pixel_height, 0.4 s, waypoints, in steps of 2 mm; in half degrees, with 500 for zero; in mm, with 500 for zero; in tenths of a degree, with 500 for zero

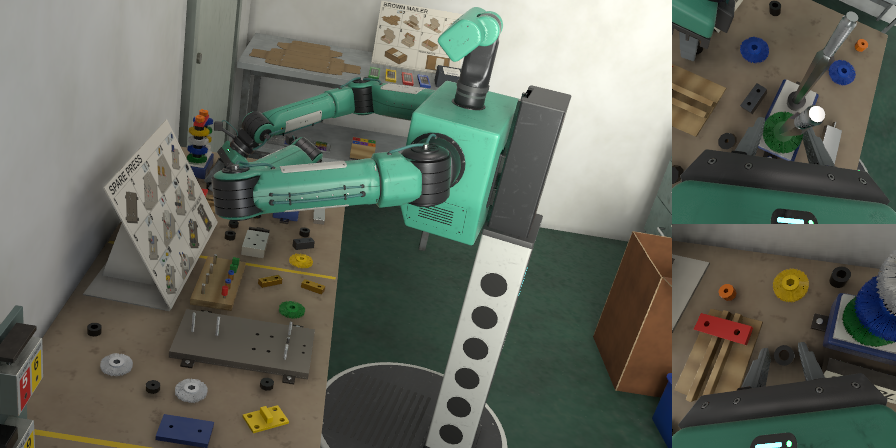R -212 955 2007, -53 82 -22, -37 1 93, 42. L 11 911 1908, -11 82 56, 98 0 20, 56. Base. Camera 1771, 7 46 89, 99 -15 0

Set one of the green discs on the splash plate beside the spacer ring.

R210182408500500500500 L288196427500500500490 B500500500
